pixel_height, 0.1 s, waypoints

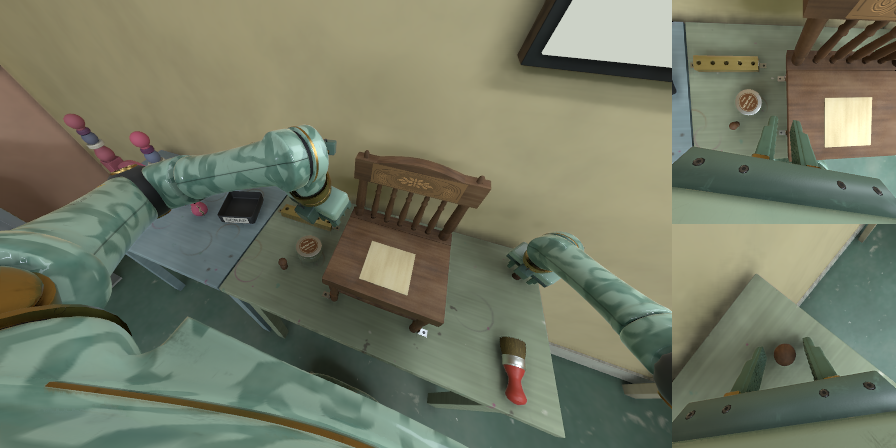R 559 623 303, 34 92 19, 50 -1 -87, 52. L -14 379 315, 20 94 28, 82 0 -57, 19. Base. Head 21 52. Camera 649, 0 79 62, 100 0 0

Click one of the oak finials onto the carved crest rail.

R520271027500500500460 L328217270500500500500 B500500500
